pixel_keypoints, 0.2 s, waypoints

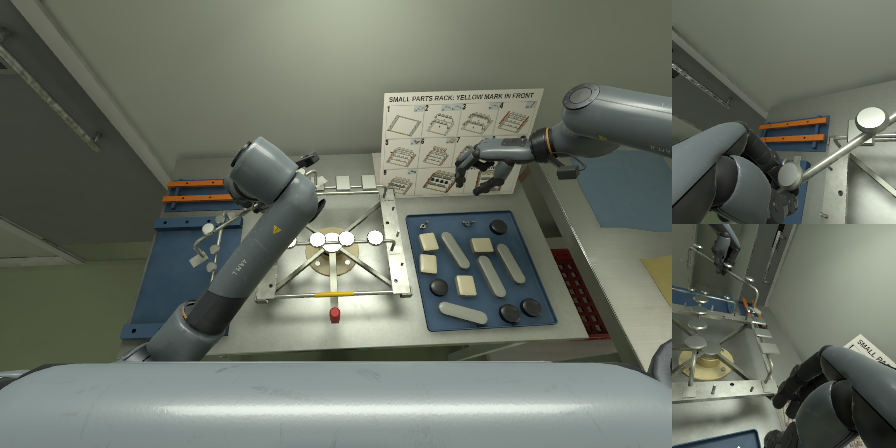R 297 -87 655, -22 60 77, -81 -55 20, 22, tips 17 27 124, 25 66 125, 6 66 124, -13 40 67. L -158 -39 621, 2 56 83, 69 59 -41, 0, tips 17 -41 122, 24 -51 124, 6 -49 123, -13 -42 57. Base. Head 0 60. Camera 753, 0 -50 -87

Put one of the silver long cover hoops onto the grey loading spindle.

R669374500640447501626434499t500500500i500500500m500499500r500500500 L441404531453470524448461526t502486495i499509496m500505497r500500500 B500500500 E500500
